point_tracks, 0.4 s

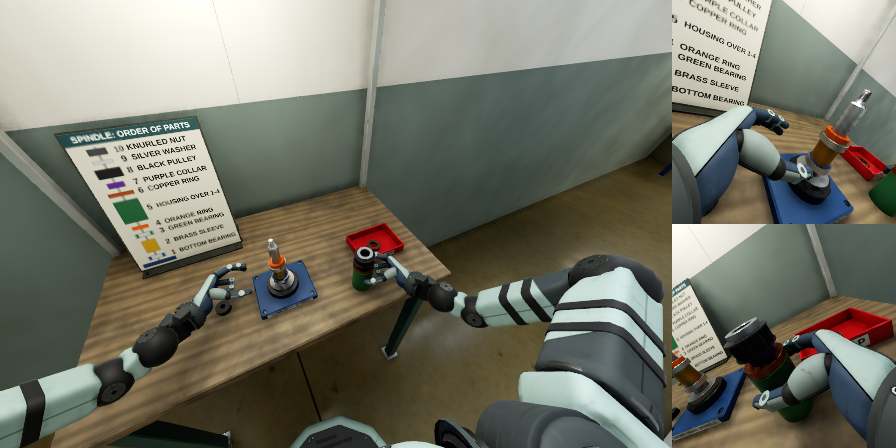R 88 127 636, -98 14 15, 1 -69 73, 71, tips 13 -3 104, 20 80 107, 5 82 105, -8 34 55. L -233 141 568, 87 -12 48, 43 67 -60, 60, tips 13 -3 105, 20 -76 106, 5 -76 106, -8 -34 55. Base. Camera 603, 0 -73 -69
0: (409.3, 263.1, 0.619)
1: (367.3, 281.8, 0.603)
2: (364.5, 255.1, 0.669)
3: (0.013, -0.003, 0.104)
4: (0.020, 0.080, 0.107)
5: (0.005, 0.082, 0.105)
6: (-0.008, 0.034, 0.055)
10: (187.2, 291.1, 0.511)
11: (246.3, 292.1, 0.544)
12: (240.6, 266.0, 0.593)
13: (0.013, -0.003, 0.105)
14: (0.020, -0.076, 0.106)
15: (0.005, -0.076, 0.106)
16: (-0.008, -0.034, 0.055)
base: (0.000, 0.000, 0.000)

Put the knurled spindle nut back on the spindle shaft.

0: (407.7, 263.3, 0.620)
1: (365.6, 279.9, 0.609)
2: (363.3, 257.1, 0.666)
3: (0.013, 0.007, 0.104)
4: (0.020, 0.078, 0.105)
5: (0.005, 0.074, 0.105)
10: (176.4, 274.6, 0.491)
11: (229.8, 298.3, 0.542)
12: (232.8, 268.5, 0.590)
base: (0.000, 0.000, 0.001)
